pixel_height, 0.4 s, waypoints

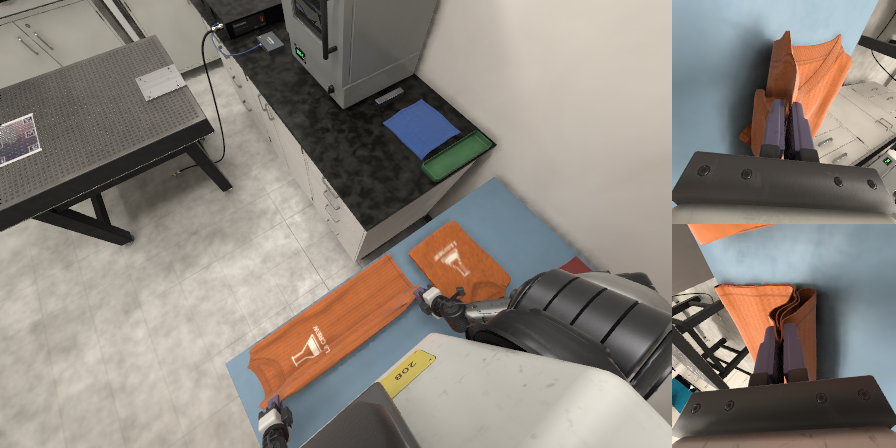R 312 871 61, -28 86 42, 48 51 -72, 5. L -195 871 -274, -28 86 42, -48 -51 72, 5. Base. Head -35 69. Camera 958, 0 93 36, 100 0 0

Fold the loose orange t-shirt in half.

R422300060501500501497 L280408060501500501498 B500500500
